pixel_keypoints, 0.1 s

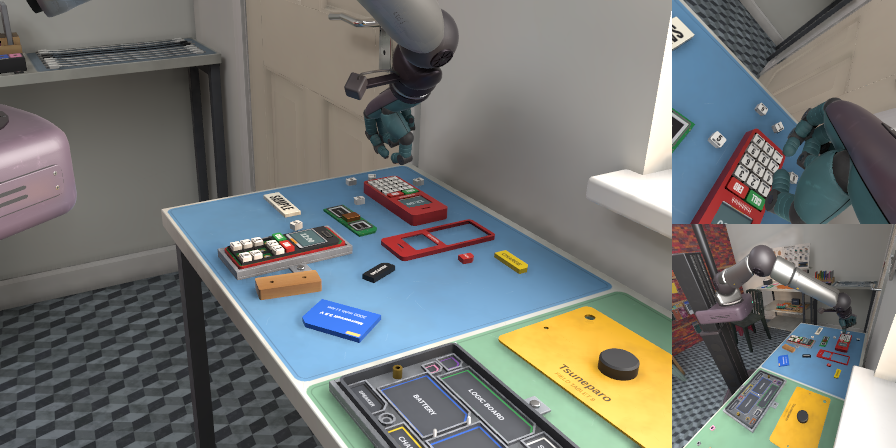R 86 -95 1150, 18 86 49, -49 -35 80, 6, tips 18 31 106, 18 62 108, 6 44 74, -10 40 66, -22 39 59. Base. Camera 450, 0 -91 -41

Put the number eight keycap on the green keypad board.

R570287543585396544577389540t500500501i500500500m500500500r500500500l500500500 B500500500
